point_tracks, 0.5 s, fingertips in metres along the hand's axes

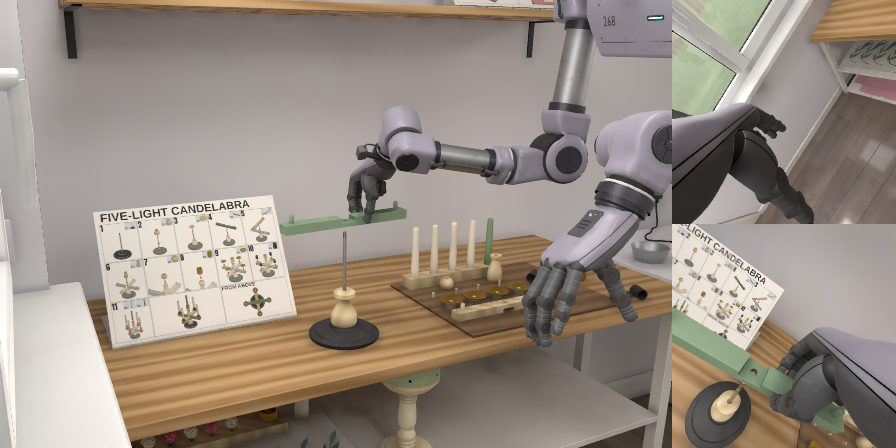R 56 -20 1417, -6 97 23, -45 -24 86, 24, tips 14 26 124, 22 65 126, 5 66 125, -12 43 55, -28 40 51. L 294 117 788, 17 98 12, 98 -18 9, 96, tips 15 12 123, 26 -105 124, 5 -106 125, -16 -106 122, -40 -102 103. Base. Camera 618, 0 -97 -26
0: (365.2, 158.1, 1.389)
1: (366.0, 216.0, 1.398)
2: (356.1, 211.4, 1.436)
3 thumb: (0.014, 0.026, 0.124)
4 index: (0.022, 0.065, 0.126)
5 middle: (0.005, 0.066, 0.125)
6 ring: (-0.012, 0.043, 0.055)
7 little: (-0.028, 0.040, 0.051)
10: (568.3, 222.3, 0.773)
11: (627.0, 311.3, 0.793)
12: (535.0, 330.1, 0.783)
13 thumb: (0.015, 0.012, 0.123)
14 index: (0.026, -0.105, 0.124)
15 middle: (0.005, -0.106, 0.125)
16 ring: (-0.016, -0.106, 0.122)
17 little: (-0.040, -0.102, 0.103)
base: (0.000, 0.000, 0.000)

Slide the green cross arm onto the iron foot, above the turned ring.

0: (365.7, 166.3, 1.393)
1: (363.9, 223.1, 1.407)
2: (357.4, 220.0, 1.432)
3 thumb: (0.018, 0.052, 0.115)
4 index: (0.021, 0.050, 0.121)
5 middle: (0.005, 0.055, 0.121)
6 ring: (-0.012, 0.042, 0.056)
7 little: (-0.027, 0.040, 0.051)
10: (568.2, 222.2, 0.773)
11: (626.9, 311.2, 0.793)
12: (534.8, 330.1, 0.783)
